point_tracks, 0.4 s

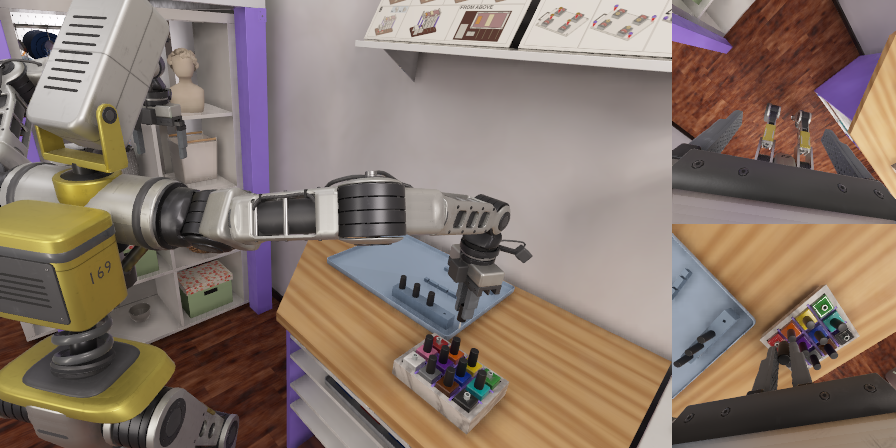R 257 170 784, -5 90 44, 23 44 -87, 16. L -453 -189 1019, -5 90 43, 98 13 -16, 110. Base. Camera 628, 5 -90 -43
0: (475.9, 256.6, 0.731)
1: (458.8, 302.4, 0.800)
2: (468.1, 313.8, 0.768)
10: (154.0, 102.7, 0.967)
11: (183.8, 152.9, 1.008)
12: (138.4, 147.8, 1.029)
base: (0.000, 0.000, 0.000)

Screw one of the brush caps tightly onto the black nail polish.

0: (488.6, 291.1, 0.645)
1: (469.5, 340.3, 0.711)
2: (477.8, 352.5, 0.684)
10: (154.0, 102.7, 0.967)
11: (183.8, 152.8, 1.008)
12: (138.5, 147.7, 1.029)
